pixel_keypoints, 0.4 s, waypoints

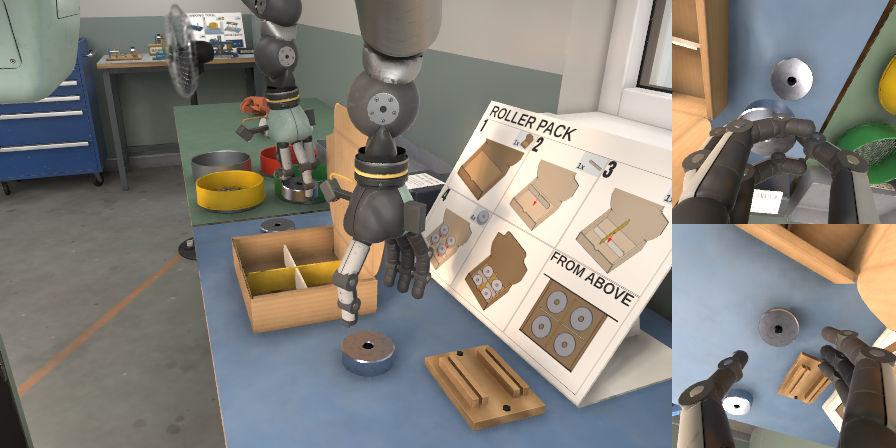R 52 87 665, 1 92 38, 68 -29 67, 84, tips 0 -52 145, 23 50 147, 0 50 147, -23 50 147. L -77 -80 1035, 11 90 42, -46 -33 83, 61, tips 0 21 143, 23 17 118, 0 -58 147, -23 17 118. Base. Camera 1234, -1 -92 -39

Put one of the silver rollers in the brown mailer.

R544470500513633497568583502t500500500i500500500m500500500r500500500 L451371356447468358473482374t500476488i500500500m500538498r500500500 B500500500
